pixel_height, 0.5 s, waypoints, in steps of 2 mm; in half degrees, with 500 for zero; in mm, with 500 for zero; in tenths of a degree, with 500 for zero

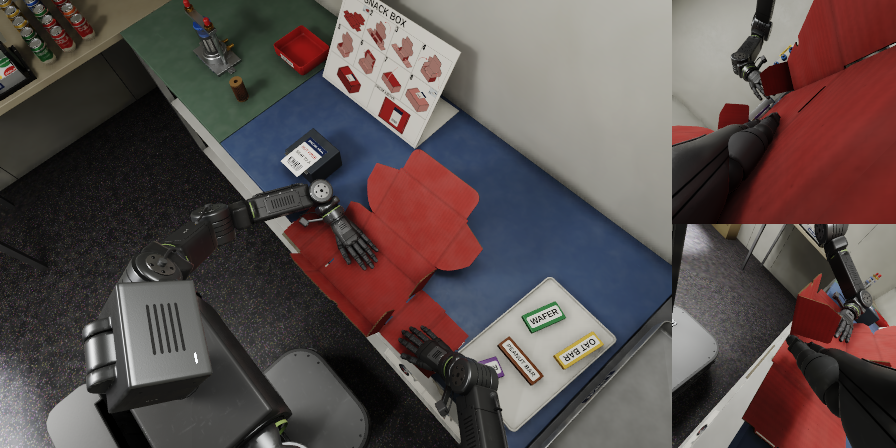R 84 1105 160, 4 100 -4, -67 6 74, 24, tips 47 87 62, 23 120 82, 4 129 85, -15 121 82, -33 103 71. L -91 1174 466, 26 90 -36, -52 44 73, 25, tips 44 -87 62, 22 -121 81, 3 -129 85, -15 -122 82, -34 -104 71. Base. Camera 1979, -11 90 43, 99 12 0

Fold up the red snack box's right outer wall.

R428404431502548509501t500500500i499501499m500500500r500500500l500500500 L353257397503501503486t499500500i501506507m504509509r503506506l500499499 B500500500
